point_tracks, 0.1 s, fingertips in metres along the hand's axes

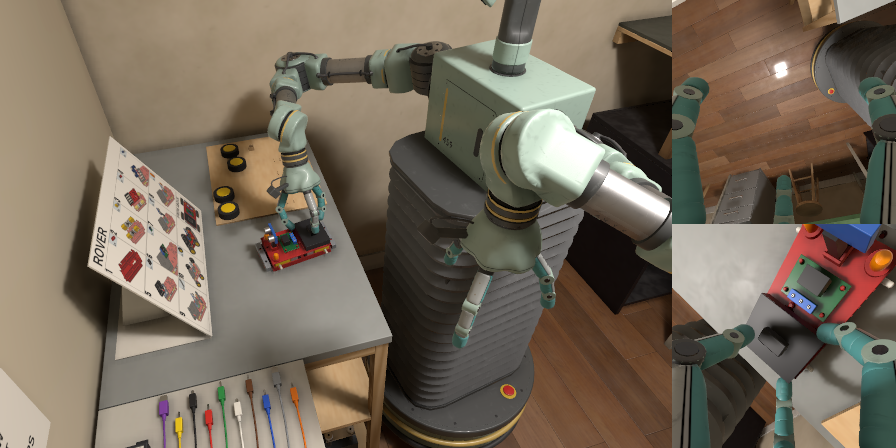R -66 -4 1142, 17 90 40, -41 -31 86, 68, tips 0 -40 147, 37 22 147, -37 22 147. L 205 99 649, 3 74 67, -41 -60 68, 142, tips 0 82 147, 71 -41 147, -71 -41 147. Base. Camera 825, -2 -74 -67
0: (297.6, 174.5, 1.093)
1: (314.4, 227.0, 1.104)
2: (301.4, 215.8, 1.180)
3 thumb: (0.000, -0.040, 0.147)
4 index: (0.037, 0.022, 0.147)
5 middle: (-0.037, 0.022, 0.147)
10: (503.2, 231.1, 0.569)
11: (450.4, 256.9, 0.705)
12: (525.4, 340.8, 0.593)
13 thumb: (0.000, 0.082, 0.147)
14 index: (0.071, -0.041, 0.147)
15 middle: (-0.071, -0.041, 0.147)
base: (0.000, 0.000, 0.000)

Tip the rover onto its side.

0: (305.5, 179.5, 1.051)
1: (316.8, 230.8, 1.096)
2: (304.6, 214.8, 1.149)
4 index: (0.026, 0.018, 0.145)
5 middle: (-0.026, 0.019, 0.145)
10: (503.6, 231.4, 0.569)
11: (450.6, 256.9, 0.704)
12: (525.6, 341.0, 0.593)
